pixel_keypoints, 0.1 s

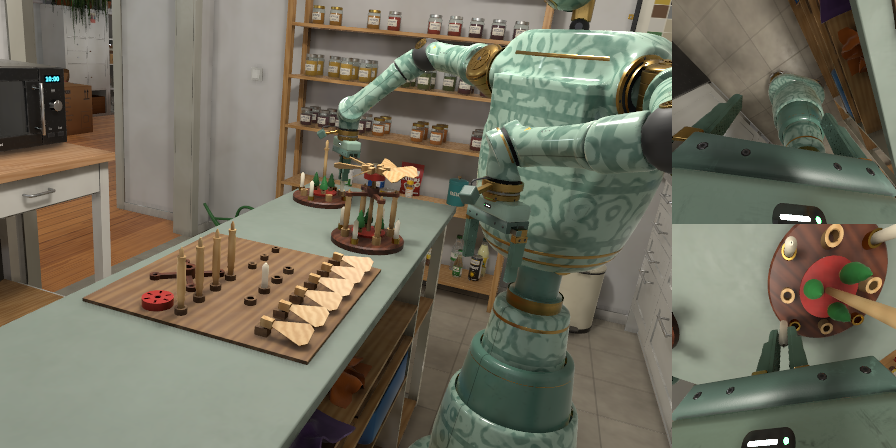R 24 -153 1805, -10 95 30, -41 -32 86, 12. L 274 68 1006, -9 95 31, -39 -32 87, 110. Base. Camera 504, 10 -95 -30

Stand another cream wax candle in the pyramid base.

R513378514510434516507431512 L662459500 B500500500
